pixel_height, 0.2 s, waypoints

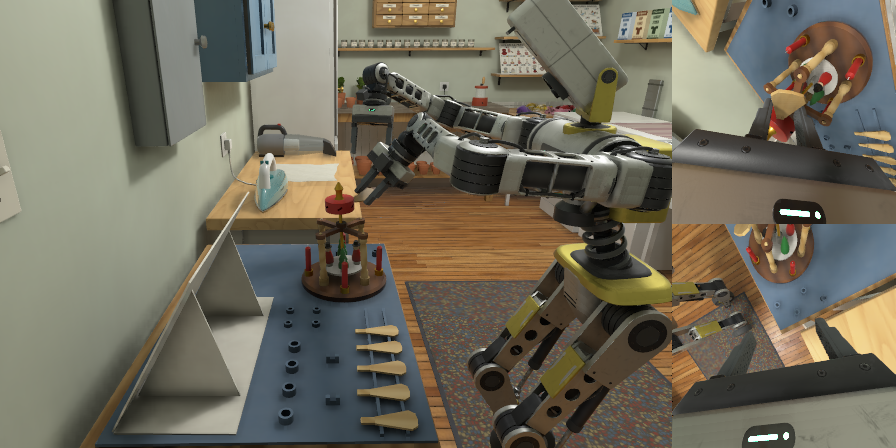R 95 265 1280, -8 94 -33, -97 0 25, 83. L 69 334 1082, -63 78 8, 53 49 -69, 30. Base. Camera 562, 0 35 94, 100 0 0

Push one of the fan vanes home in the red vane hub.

R369149298 L363194229500500500470 B500500500
